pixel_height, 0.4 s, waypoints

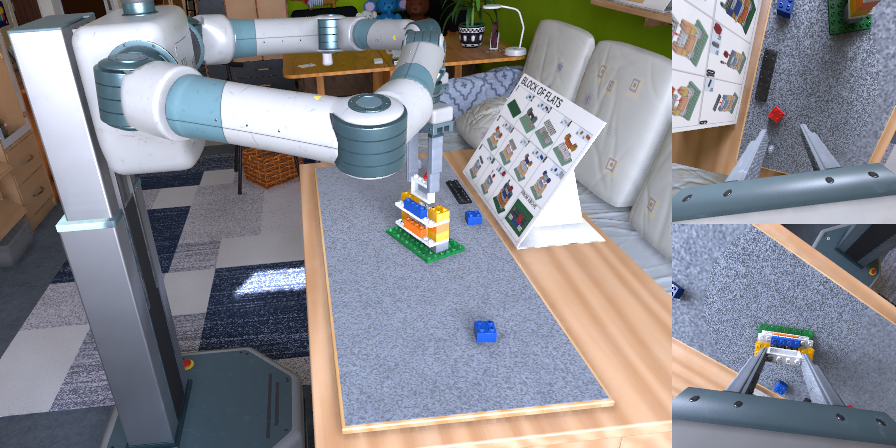R 147 472 1066, 0 100 0, -47 0 89, 63. L 190 502 1393, 0 100 0, -88 0 -47, 59. Base. Camera 630, -3 47 88, 100 6 0

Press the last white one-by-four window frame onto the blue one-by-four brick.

R420183150495499497490 L421139128500500500500 B500500500
